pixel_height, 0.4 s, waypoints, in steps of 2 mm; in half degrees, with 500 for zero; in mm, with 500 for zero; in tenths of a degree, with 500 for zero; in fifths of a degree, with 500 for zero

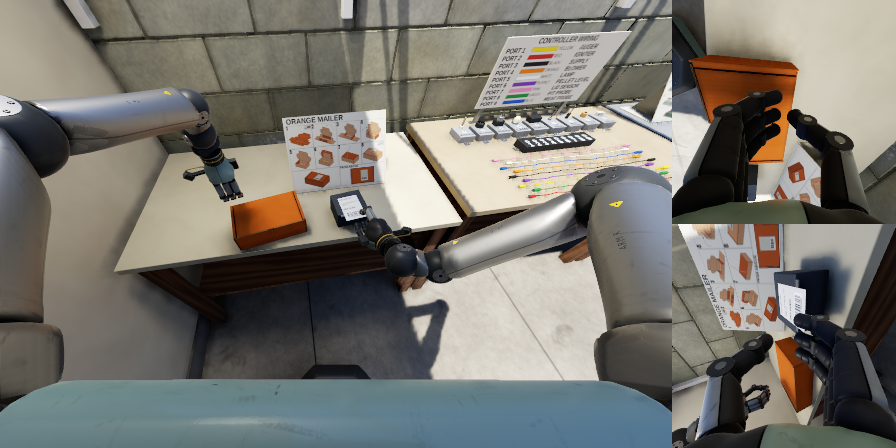R 89 554 455, -27 41 87, 13 91 -39, 24, tips 0 -22 145, 23 20 146, 0 20 146, -23 20 147. L -351 534 555, -3 99 12, -37 -12 92, 6, tips 0 13 144, 23 -11 146, 0 -11 147, -23 -10 146. Base. Head 0 52. Camera 1495, 0 79 62, 100 0 0

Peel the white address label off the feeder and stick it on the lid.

R361223446500500500500t500500500i500500500m500501501r500500500 L232191481500500500499t500500500i500500500m500500499r500500500
